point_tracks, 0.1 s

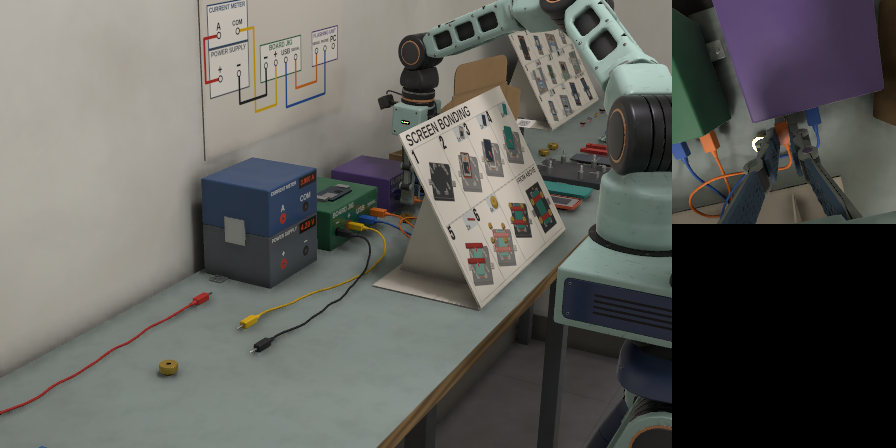R 147 -63 1979, -5 93 36, 50 -29 82, 15. Base. Camera 659, 0 -94 -34
0: (414.2, 132.4, 1.936)
1: (405.7, 193.5, 1.965)
2: (413.5, 188.9, 1.993)
base: (0.000, 0.000, 0.000)

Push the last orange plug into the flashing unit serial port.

0: (410.2, 131.7, 1.940)
1: (403.4, 191.7, 1.975)
2: (407.8, 189.0, 1.992)
